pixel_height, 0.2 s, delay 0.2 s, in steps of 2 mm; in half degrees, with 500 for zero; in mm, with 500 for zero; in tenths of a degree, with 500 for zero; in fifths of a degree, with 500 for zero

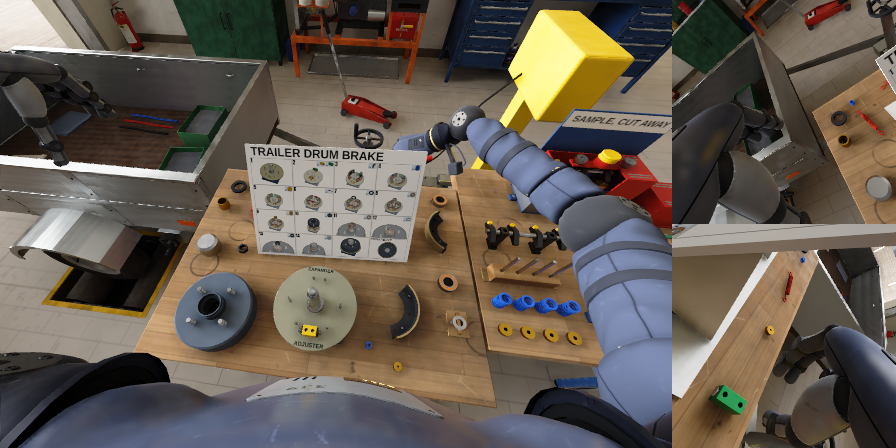R 189 525 540, 2 97 26, -99 0 10, 34, tips 14 22 124, 23 71 125, 7 72 125, -10 40 66, -22 39 60. L -395 245 338, 0 100 0, -7 0 -100, 96, tips 15 12 123, 21 -106 124, 4 -106 125, -13 -107 122, -28 -104 102. Base. Head 4 56. Camera 1500, 0 83 56, 100 0 0

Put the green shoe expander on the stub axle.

R395184460500500500499t500500500i500500500m500500500r500501500l500500500 L084131628 B500500500
